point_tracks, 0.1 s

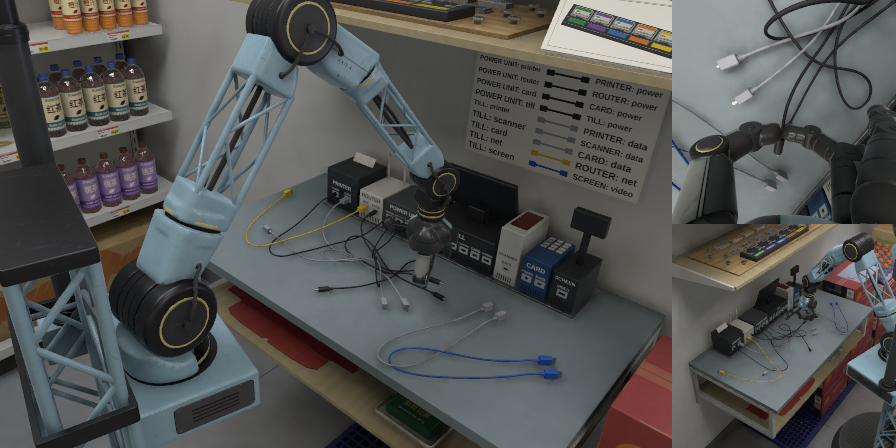R 211 127 1405, 1 83 56, 35 -53 77, 0, tips 0 -15 158, 30 112 167, 0 7 161, -30 111 167. Base. Camera 851, 2 -87 -49
0: (427.8, 235.2, 1.337)
1: (423.0, 278.9, 1.397)
2: (425.0, 273.8, 1.412)
3: (0.000, -0.015, 0.158)
4: (0.030, 0.112, 0.167)
5: (0.000, 0.007, 0.161)
6: (-0.030, 0.111, 0.167)
base: (0.000, 0.000, 0.000)

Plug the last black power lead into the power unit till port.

0: (424.2, 229.7, 1.354)
1: (418.8, 270.7, 1.422)
2: (419.1, 265.1, 1.437)
3: (0.000, -0.010, 0.156)
4: (0.030, 0.113, 0.166)
5: (0.000, 0.001, 0.157)
6: (-0.030, 0.113, 0.166)
